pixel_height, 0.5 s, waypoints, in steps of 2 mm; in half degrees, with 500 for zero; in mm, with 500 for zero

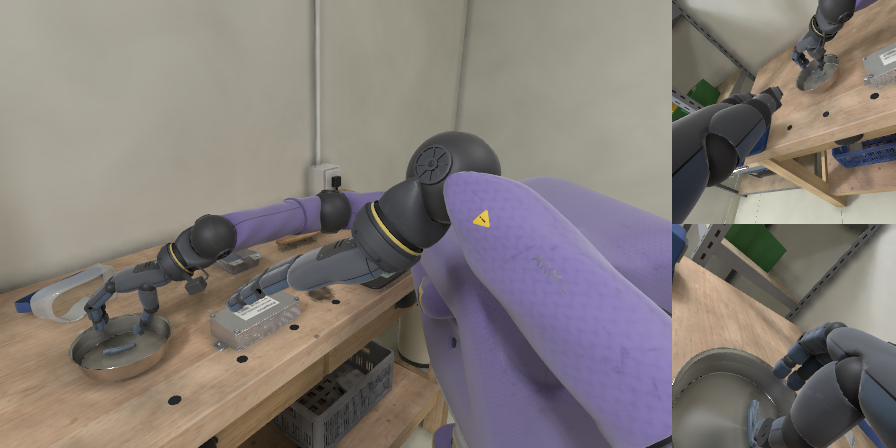R -342 374 557, -34 94 -9, -91 -35 -20, 40, tips 17 13 105, 26 68 106, 7 68 106. L -14 240 351, -8 100 2, 97 8 -21, 26, tips 51 -88 64, 26 -130 85, 7 -130 85. Camera 1321, 0 34 94, 100 -1 0

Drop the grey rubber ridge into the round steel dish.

R132278509500500500504t500498500i500502500m500502500 L319328540500500500499t500500500i500501500m500500499
